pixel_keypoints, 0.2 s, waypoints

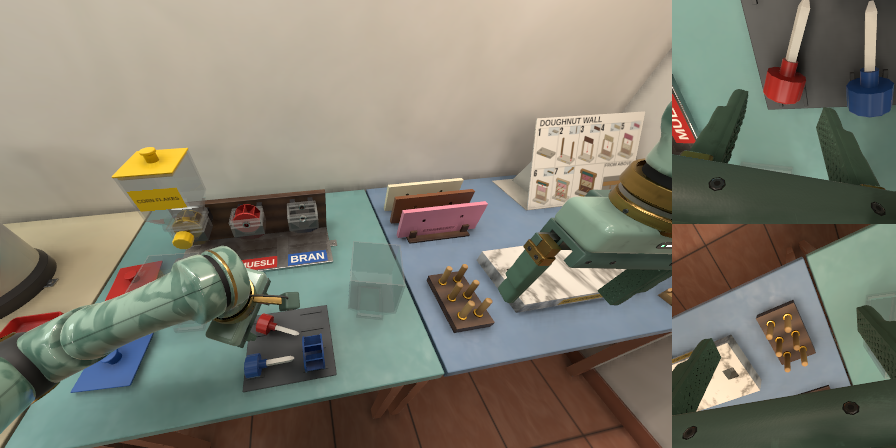R 264 79 277, 0 73 68, -100 -2 2, 110. L -154 183 464, -1 54 84, -25 81 -52, 57. Base. Camera 1308, 0 -73 -68

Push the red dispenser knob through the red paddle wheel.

R818482498 L401582593412659526430605548 B500499500
